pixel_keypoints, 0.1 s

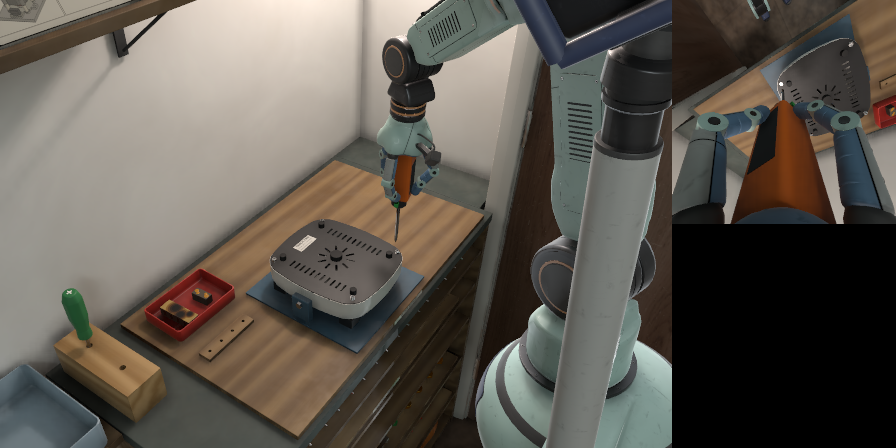R 117 -66 1133, -2 79 62, -100 -7 6, 37, tips 0 -26 145, 23 7 145, -21 20 146. Base. Camera 892, 0 -79 -61

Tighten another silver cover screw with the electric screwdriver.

R570360499576447499554445498t501537477i455481460m541467461
